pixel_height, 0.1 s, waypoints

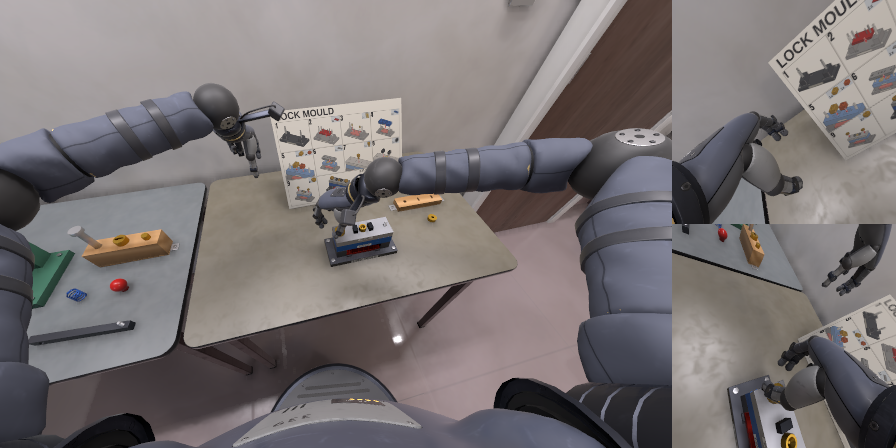R -9 459 369, -1 100 0, -86 0 51, 33, tips 32 27 123, 23 75 126, 6 75 125, -10 40 66, -21 39 59. L -222 370 521, 0 100 1, 24 1 -97, 67, tips 15 -6 124, 24 -88 125, 7 -88 125, -10 -40 66, -22 -39 60. Camera 564, 0 77 64, 100 0 0

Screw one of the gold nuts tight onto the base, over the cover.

R334223105500499499502t466497498i500499499m500500500r500501500l500500500 L255162193500500500500t500500500i500500500m500500500r500500500l500500500
